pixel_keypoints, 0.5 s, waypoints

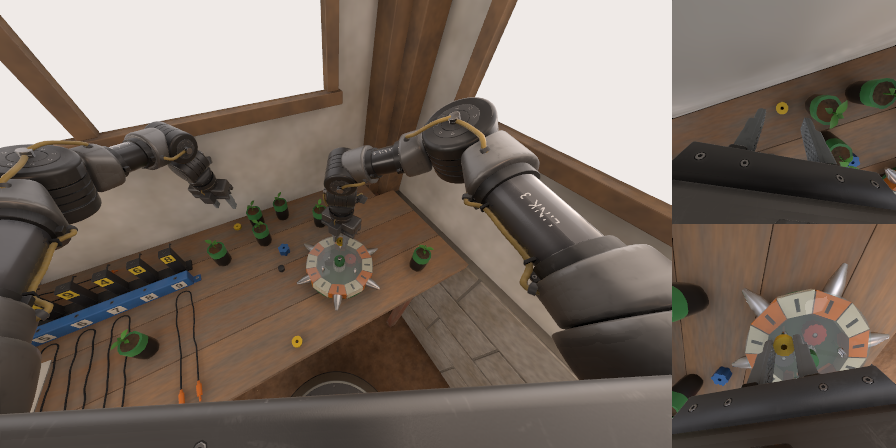R 15 53 729, 0 64 77, 83 43 -35, 26. L -388 -68 785, 1 44 90, 100 5 -4, 50. Base. Head -3 50. Camera 1522, 0 -64 -77

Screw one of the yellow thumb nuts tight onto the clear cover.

R504490513501524505506529518 L371439500 E500500
